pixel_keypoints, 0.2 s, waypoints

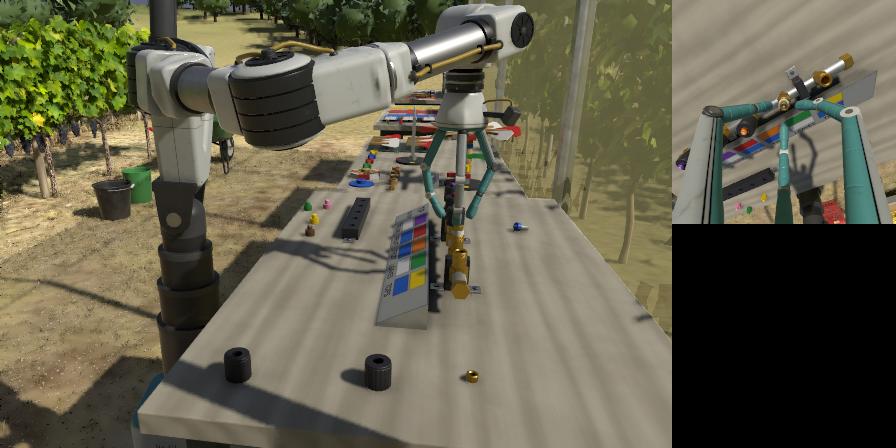R 203 -17 898, 1 95 32, -94 11 -32, 40, tips 0 -27 199, 23 13 199, -23 13 199. Base. Camera 387, 0 -95 -31

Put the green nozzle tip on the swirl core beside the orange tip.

R600362543612459546582467537t500500500i499500500m500500500 B500500500
